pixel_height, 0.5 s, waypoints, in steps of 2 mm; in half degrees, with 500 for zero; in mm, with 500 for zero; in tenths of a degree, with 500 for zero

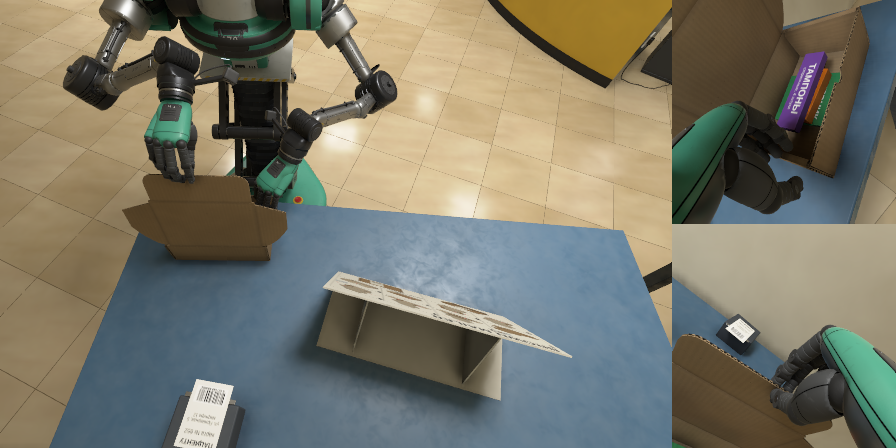R -267 560 448, 0 92 -40, 1 -40 -92, 0, tips 15 38 124, 21 52 125, 4 52 125, -13 52 123, -28 49 109. L -131 759 538, -1 100 -2, 70 2 71, 29, tips 15 -25 124, 21 -69 125, 4 -69 125, -13 -70 122, -28 -72 110. Base. Camera 1631, 4 85 52, 100 -4 0

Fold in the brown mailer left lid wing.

R198185506470500500500t501508497i500496498m500498499r501497498l500500500 L272199432503499500502t500500500i500499500m500495503r500499500l500500500 B500500500
